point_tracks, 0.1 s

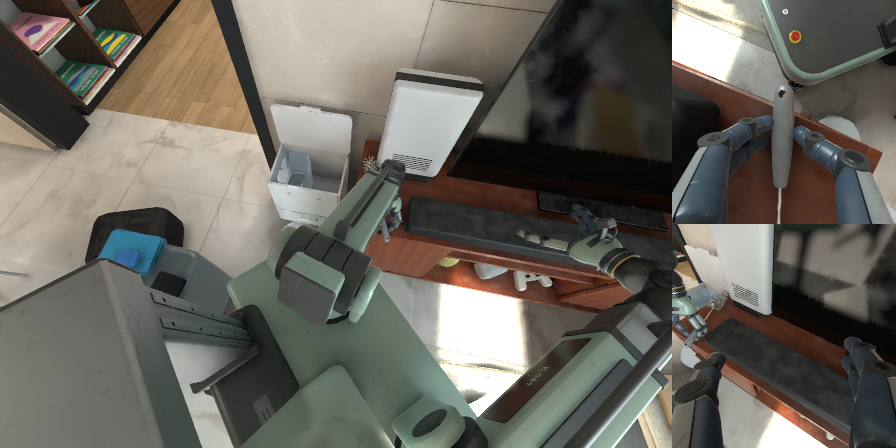R 535 -3 683, -19 -50 85, 94 -35 0, 126, tips 0 -75 146, 12 74 147, -12 74 147. L 168 8 962, 3 64 77, -99 13 -7, 24, tips 0 19 146, 12 -19 147, -12 -25 146. Camera 1474, 1 -42 -91
0: (597.7, 250.1, 0.582)
1: (522.2, 232.3, 0.683)
2: (577.1, 211.7, 0.683)
3: (0.000, -0.075, 0.146)
4: (0.012, 0.074, 0.147)
5: (-0.012, 0.074, 0.147)
10: (386.6, 201.4, 0.870)
11: (376.7, 226.1, 0.961)
12: (388.8, 224.5, 0.964)
13: (0.000, 0.019, 0.146)
14: (0.012, -0.019, 0.147)
15: (-0.012, -0.025, 0.146)

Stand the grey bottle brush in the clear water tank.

0: (597.6, 250.0, 0.582)
1: (522.2, 232.2, 0.683)
2: (577.1, 211.7, 0.683)
10: (386.6, 201.5, 0.871)
11: (379.9, 225.8, 0.962)
12: (385.5, 225.1, 0.964)
13: (0.000, 0.000, 0.137)
14: (0.012, -0.004, 0.141)
15: (-0.012, -0.010, 0.142)
